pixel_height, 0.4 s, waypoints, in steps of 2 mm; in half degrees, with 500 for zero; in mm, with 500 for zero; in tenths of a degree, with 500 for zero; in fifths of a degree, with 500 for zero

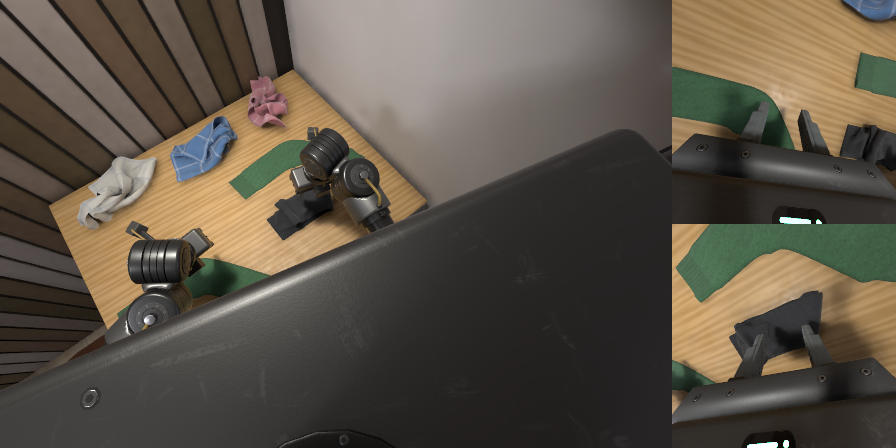R -64 671 371, -21 96 18, 90 12 41, 50. L -328 656 201, -21 91 37, 75 -9 65, 42. Base. Head -24 68. Camera 1572, 0 93 38, 100 0 0

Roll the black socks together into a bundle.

R324181443494516505503 L194249458 B500500500
